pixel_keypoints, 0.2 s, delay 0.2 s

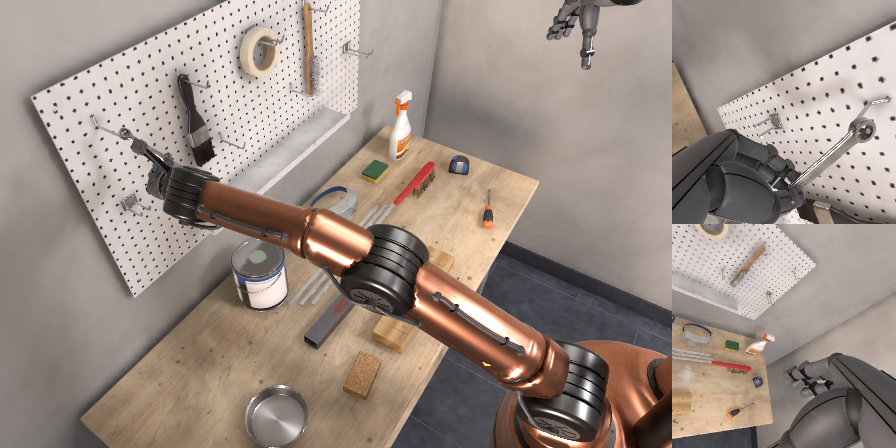R 365 -276 765, 1 70 72, -19 -71 68, 81, tips 13 -10 103, 18 89 104, 3 90 105, -11 90 102. L -308 -117 884, -12 -71 70, 62 -60 -50, 0, tips 11 -35 104, 19 -47 104, 4 -47 105, -8 -37 47. Camera 1190, -1 -69 -72

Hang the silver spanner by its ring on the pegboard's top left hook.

R759126500748259500715215500 L317482524328408518321417516t502485494i499506498m500509495r500500500
